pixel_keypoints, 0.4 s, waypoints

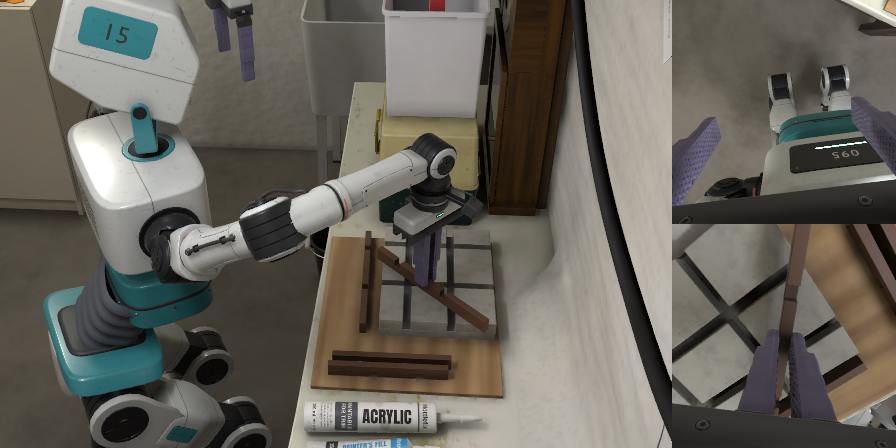R 162 93 1628, 2 79 62, -75 42 -51, 11. L -201 -330 1810, 2 78 62, 43 55 -71, 128. Base. Camera 2055, -2 -78 -62

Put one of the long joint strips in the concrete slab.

R611465532613541526602542535 L394170500413277500387231500 B500500500
